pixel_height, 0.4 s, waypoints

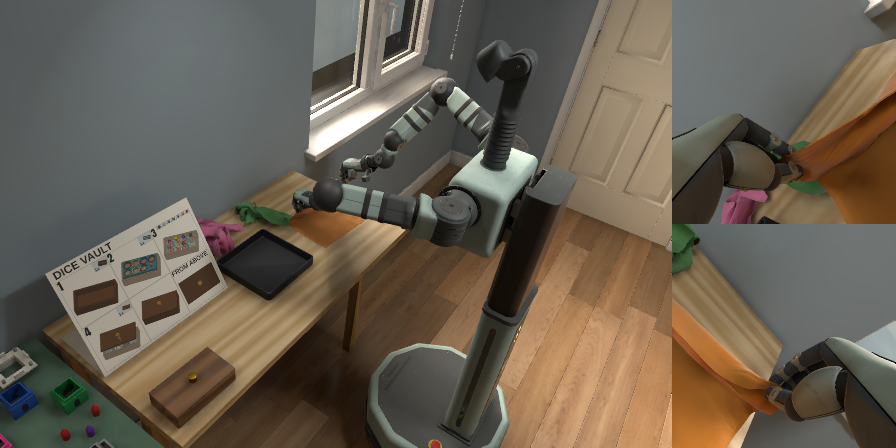R 116 1103 1661, -22 97 13, -78 -26 57, 0, tips 14 36 103, 17 48 105, 3 46 105, -11 43 102. L -38 1106 1481, -27 93 25, 67 37 -64, 0, tips 13 -35 105, 21 -42 105, 2 -37 105, -9 -36 47. Base. Camera 1194, 5 62 79, 100 -8 0

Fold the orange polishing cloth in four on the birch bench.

R349188066500500499500t501511495i500490496m501497498r500501500 L304217061501499501500t501485494i496510496m502506496r500501501 B500500500
